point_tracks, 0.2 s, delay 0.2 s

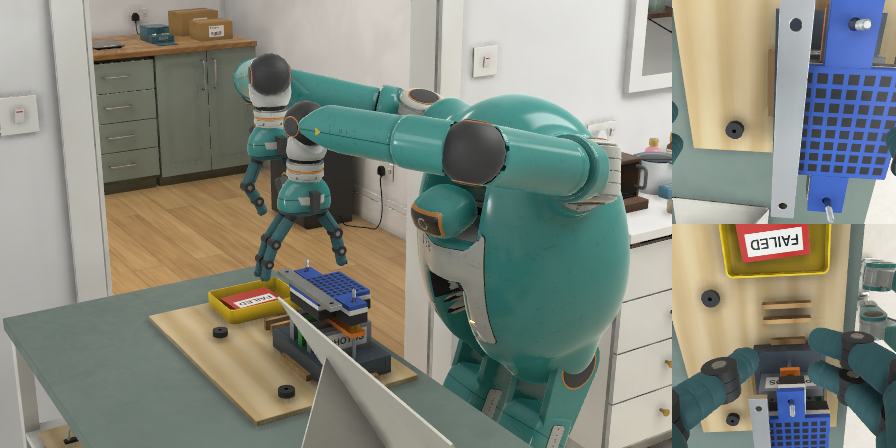R -110 -35 1826, 1 95 32, 86 -18 48, 30, tips 0 -24 145, 12 23 146, -12 23 146. L -55 65 1681, -3 95 31, 87 -13 48, 126, tips 0 74 145, 12 -73 147, -12 -73 147. Base. Camera 797, 0 -95 -32
0: (270.9, 138.1, 1.787)
1: (260.7, 205.9, 1.814)
2: (285.6, 201.1, 1.838)
3: (0.000, -0.024, 0.145)
4: (0.012, 0.023, 0.146)
5: (-0.012, 0.023, 0.146)
10: (303.5, 192.5, 1.644)
11: (340.1, 256.2, 1.716)
12: (261.6, 269.1, 1.645)
13: (0.000, 0.074, 0.145)
14: (0.012, -0.073, 0.147)
15: (-0.012, -0.073, 0.147)
base: (0.000, 0.000, 0.000)

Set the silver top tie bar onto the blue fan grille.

0: (270.9, 138.1, 1.787)
1: (260.7, 205.8, 1.814)
2: (285.7, 201.1, 1.838)
3: (0.000, -0.025, 0.145)
10: (303.5, 192.4, 1.644)
11: (336.1, 256.8, 1.712)
12: (266.0, 268.3, 1.649)
13: (0.000, 0.063, 0.145)
14: (0.012, -0.062, 0.147)
15: (-0.012, -0.062, 0.147)
